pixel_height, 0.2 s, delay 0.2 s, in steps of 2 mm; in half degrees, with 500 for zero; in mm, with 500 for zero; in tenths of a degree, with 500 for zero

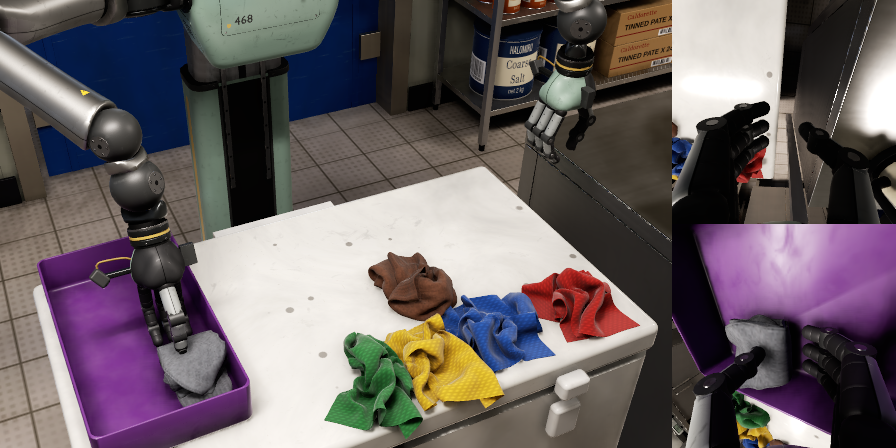R -241 885 895, 19 90 -40, -38 45 81, 43, tips 0 -31 145, 23 29 147, 0 29 147, -23 29 146. L 391 777 1259, 1 100 1, 90 -1 43, 34, tips 0 26 145, 23 -25 147, 0 -25 147, -23 -25 147. Base. Camera 1780, 0 60 80, 100 0 0

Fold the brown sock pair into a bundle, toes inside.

R172327450500500500499t500500500i500500500m500500500r500500500 L559144501500500500499t500500500i500500500m500500500r500500500 B500500500
